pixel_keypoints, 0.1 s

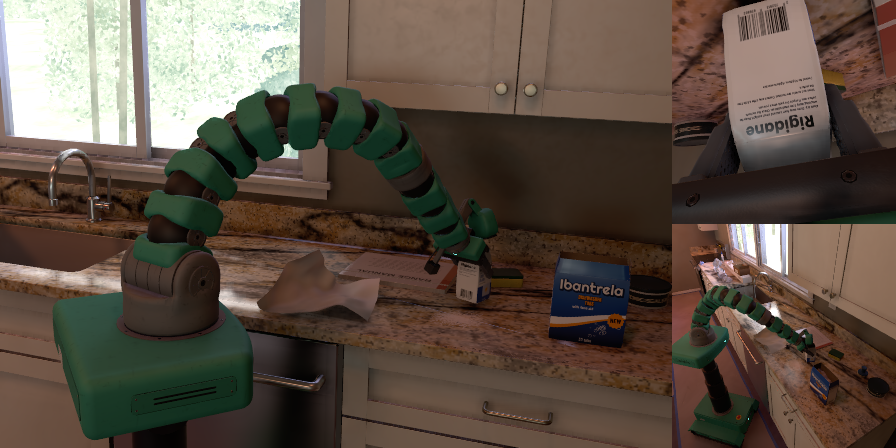R 325 105 1699, 47 55 69, -74 -18 65, 60. Camera 619, 3 -97 -26

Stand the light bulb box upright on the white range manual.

R617510502648556505621546501
